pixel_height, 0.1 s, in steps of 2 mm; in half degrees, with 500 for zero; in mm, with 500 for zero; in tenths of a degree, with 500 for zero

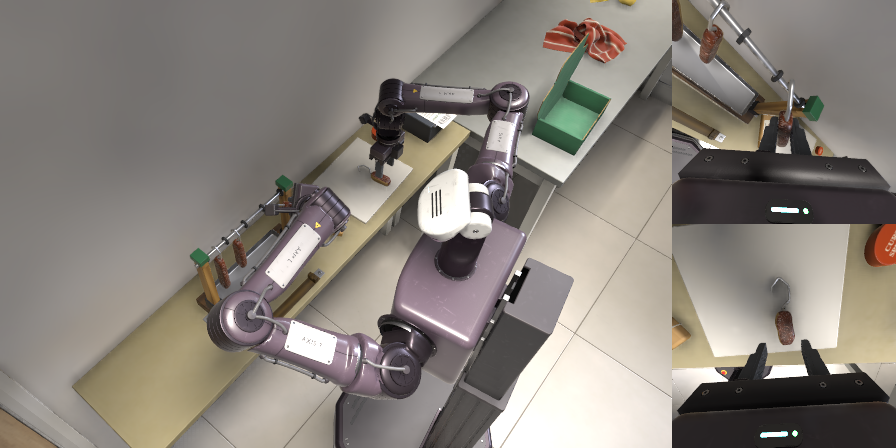R 172 1352 1123, 2 100 -2, 60 0 80, 49. L -81 1156 838, -33 72 61, 11 -61 78, 16. Base. Camera 2230, 2 83 56, 100 -2 0

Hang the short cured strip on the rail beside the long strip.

R386170432502494502500 L288211531494507516498 B500500500
